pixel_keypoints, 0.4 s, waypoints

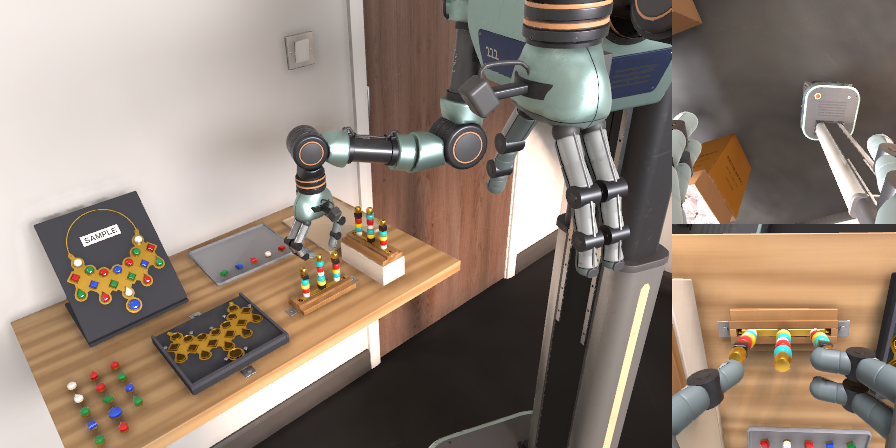R -36 57 1164, 8 87 50, -75 38 -54, 47, tips 0 -39 139, 12 26 131, -12 26 131. L 181 -10 485, 8 87 49, -29 -45 84, 126, tips 0 75 145, 12 -74 147, -12 -74 147. Base. Camera 739, -8 -87 -49

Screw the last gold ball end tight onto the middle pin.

R476466500483532502480550499t500513491i500491500m500492500 L720277500659433500761543500 B500500500
